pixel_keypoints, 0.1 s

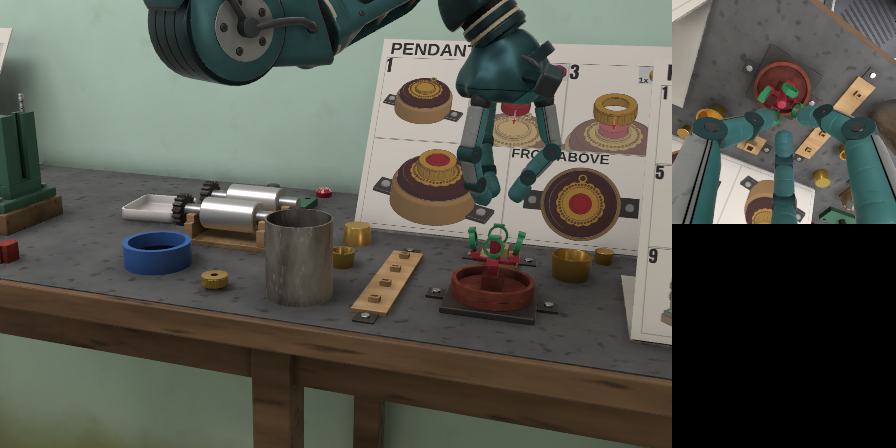R 172 -40 769, -1 96 29, -95 -10 29, 21, tips 0 -20 153, 20 12 153, -11 6 153. Base. Camera 317, 1 -96 -29

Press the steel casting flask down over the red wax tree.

R665254513676426513638421512t500500500i500500500m501500500 B500500500
